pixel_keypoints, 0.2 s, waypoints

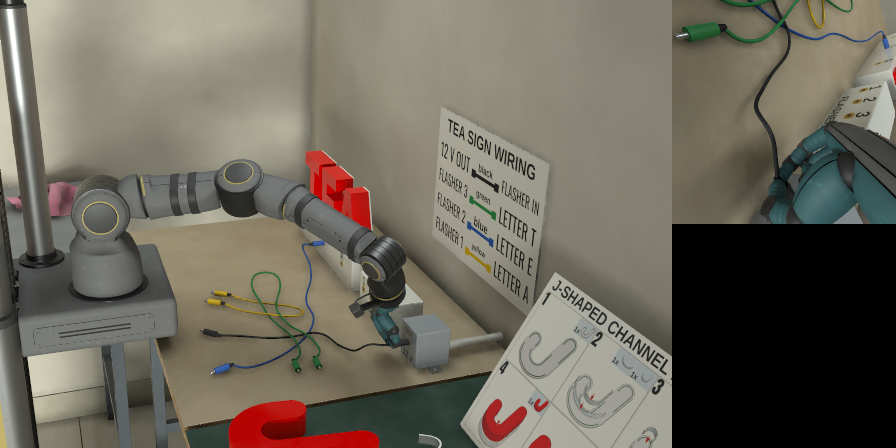R 111 232 1593, 37 92 15, -27 -5 96, 0, tips 16 30 90, 16 45 91, 6 38 53. Base. Camera 839, 2 -93 -37

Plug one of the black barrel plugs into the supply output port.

R533596501559683500555680503t499495500i499509500m500499506 B500500500
